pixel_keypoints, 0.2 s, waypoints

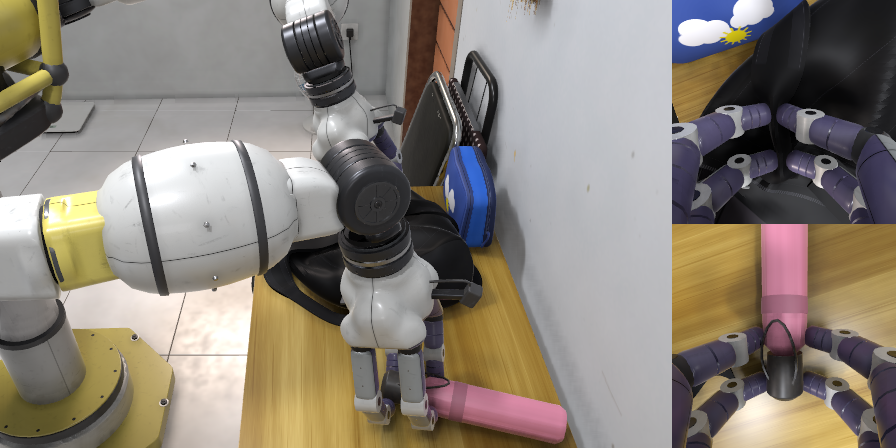R 104 230 866, 22 81 55, -26 59 -76, 41, tips 30 -32 233, 29 35 233, -29 31 230, -29 -30 230. L 81 -27 1183, 35 81 47, -34 58 -74, 2, tips 30 2 228, 29 -25 229, -29 -18 224, -29 15 224. Camera 741, 0 -79 -61

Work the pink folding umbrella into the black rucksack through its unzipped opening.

R559655502576727496570767508t500528489i500457482m500474490r500525491 L520395498540479500543472496t500488494i500516494m500517492r500483492
